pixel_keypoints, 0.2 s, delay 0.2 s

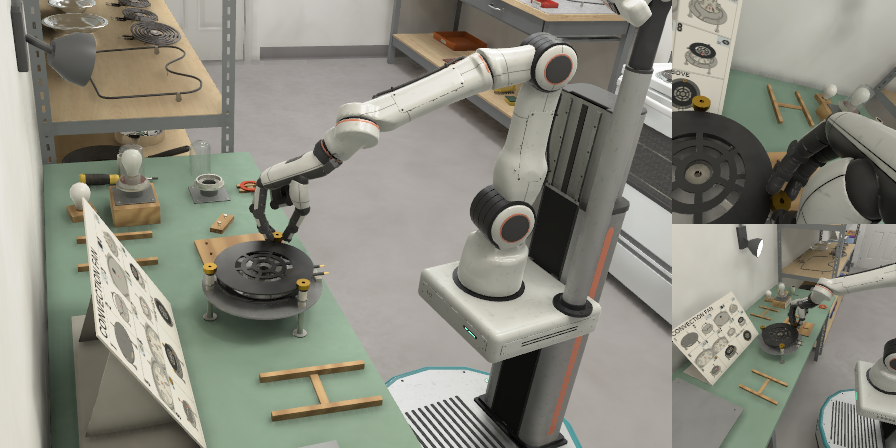R -122 19 1585, -13 91 39, -95 -22 22, 13, tips 13 50 175, 35 81 177, 9 87 178, -14 61 79, -31 59 72. Base. Camera 919, 8 -87 -48

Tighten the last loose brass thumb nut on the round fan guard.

R447433501446514502438510502t522534486i496487495m499481491r500500500l501500501 B500500500
